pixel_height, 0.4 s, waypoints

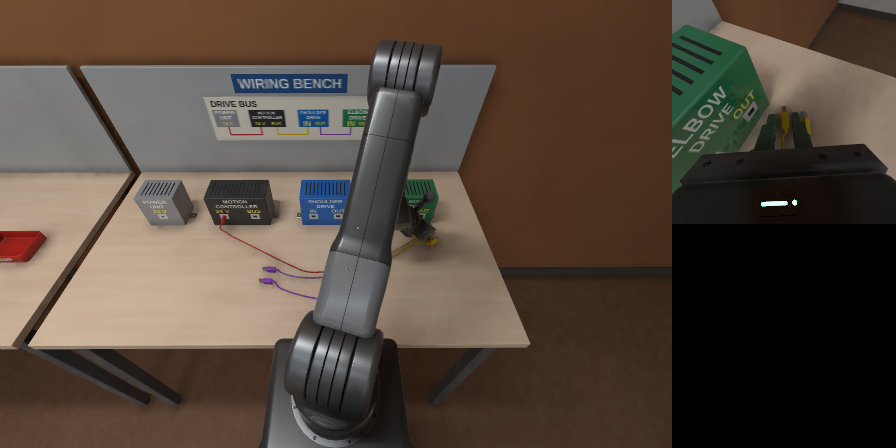R 284 727 640, 61 68 41, 55 1 -83, 21. Base. Head 0 48. Camera 777, 0 74 67, 100 0 0

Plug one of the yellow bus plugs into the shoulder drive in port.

R427231020500499499500
